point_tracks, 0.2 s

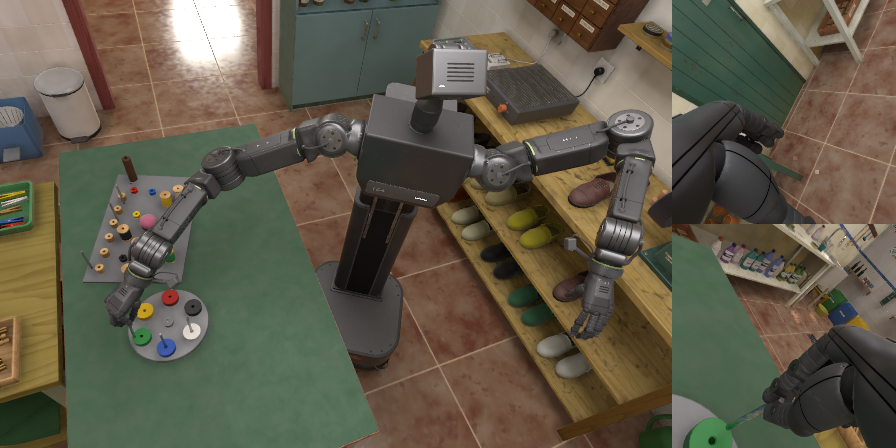R -504 236 1039, -22 69 69, -55 50 -67, 0, tips 12 31 105, 19 40 105, 6 44 105, -8 34 54, -18 33 49. L 533 203 968, -12 59 79, 18 -78 61, 81, tips 13 10 103, 18 -89 104, 3 -90 105, -11 -90 102, -24 -88 86. Base. Camera 1156, 12 -60 -79
0: (121.0, 292.0, 0.956)
1: (130.9, 317.8, 1.046)
2: (123.7, 323.2, 1.033)
3: (0.012, 0.031, 0.105)
4: (0.019, 0.040, 0.105)
5: (0.006, 0.044, 0.105)
6: (-0.008, 0.034, 0.054)
7: (-0.018, 0.033, 0.049)
10: (603.9, 287.4, 0.873)
11: (567.4, 293.2, 0.999)
12: (574.5, 333.4, 0.938)
13: (0.013, 0.010, 0.103)
14: (0.018, -0.089, 0.104)
15: (0.003, -0.090, 0.105)
16: (-0.011, -0.090, 0.102)
17: (-0.024, -0.088, 0.086)
base: (0.000, 0.000, 0.000)

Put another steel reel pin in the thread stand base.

0: (126.4, 293.5, 0.961)
1: (135.5, 317.6, 1.053)
2: (128.4, 323.1, 1.039)
3: (0.012, 0.033, 0.104)
4: (0.019, 0.042, 0.105)
5: (0.006, 0.043, 0.104)
10: (603.9, 287.2, 0.873)
11: (567.4, 293.0, 0.999)
12: (574.5, 333.2, 0.938)
